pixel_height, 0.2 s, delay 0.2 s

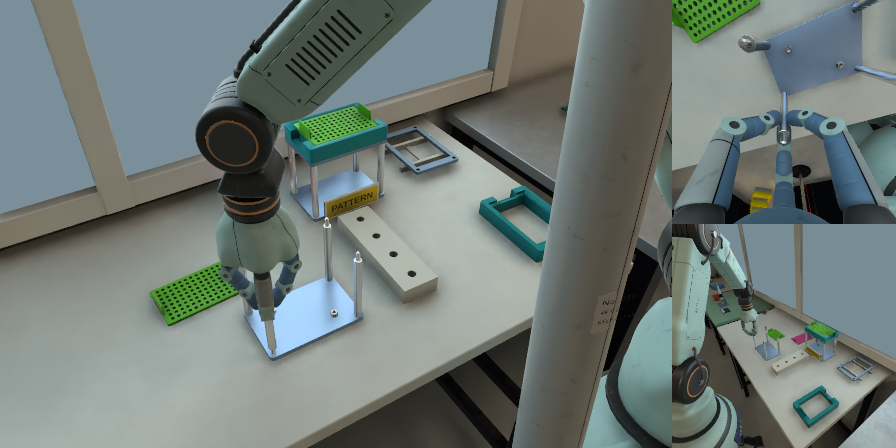R -97 526 488, 0 100 1, 94 1 -33, 6, tips 0 -11 146, 10 6 146, -9 5 146. Base. Camera 634, -1 64 77, 100 2 0

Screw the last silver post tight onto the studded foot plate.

R266306099500511500494t500510495i487491491m513492492 B500500500
